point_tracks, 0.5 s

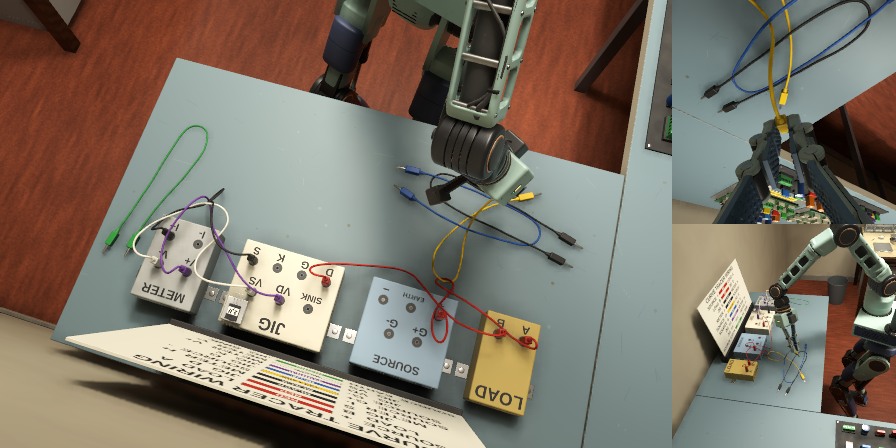R 281 -66 881, 46 9 88, -60 -70 38, 11. Base. Camera 1772, -1 -30 -95
0: (494.6, 168.9, 0.775)
1: (516.4, 188.7, 0.875)
2: (502.5, 175.9, 0.887)
base: (0.000, 0.000, 0.000)

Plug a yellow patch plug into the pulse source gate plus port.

0: (493.6, 185.4, 0.731)
1: (498.6, 219.6, 0.836)
2: (484.4, 210.9, 0.846)
